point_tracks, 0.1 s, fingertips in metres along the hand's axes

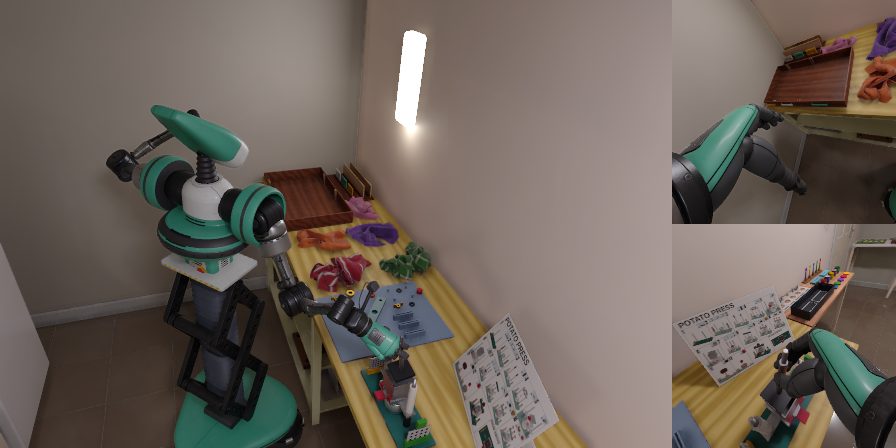R 183 345 1281, 50 44 74, 61 43 -67, 5, tips 15 36 123, 23 54 125, 5 58 125, -10 42 56, -22 42 51. L -500 -287 1970, -4 86 52, -50 43 -75, 96, tips 15 12 123, 21 -106 124, 4 -106 125, -13 -107 122, -28 -104 102. Base. Camera 2044, 4 -85 -52
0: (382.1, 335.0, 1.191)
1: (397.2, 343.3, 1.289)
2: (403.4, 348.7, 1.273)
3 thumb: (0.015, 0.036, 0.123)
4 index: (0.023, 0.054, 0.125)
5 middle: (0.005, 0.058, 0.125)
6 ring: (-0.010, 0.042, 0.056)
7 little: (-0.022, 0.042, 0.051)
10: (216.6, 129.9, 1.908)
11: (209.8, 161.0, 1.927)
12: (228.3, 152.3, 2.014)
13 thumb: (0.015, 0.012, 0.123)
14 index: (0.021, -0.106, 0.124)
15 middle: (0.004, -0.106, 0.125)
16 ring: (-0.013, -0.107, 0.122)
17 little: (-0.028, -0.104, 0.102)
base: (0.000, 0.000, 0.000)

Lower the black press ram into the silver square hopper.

0: (381.3, 335.2, 1.189)
1: (396.8, 344.0, 1.286)
2: (401.9, 348.3, 1.273)
3 thumb: (0.017, 0.055, 0.116)
4 index: (0.022, 0.045, 0.121)
5 middle: (0.005, 0.050, 0.121)
6 ring: (-0.010, 0.043, 0.056)
7 little: (-0.021, 0.041, 0.052)
10: (216.5, 129.9, 1.909)
11: (209.7, 161.0, 1.927)
12: (228.3, 152.3, 2.014)
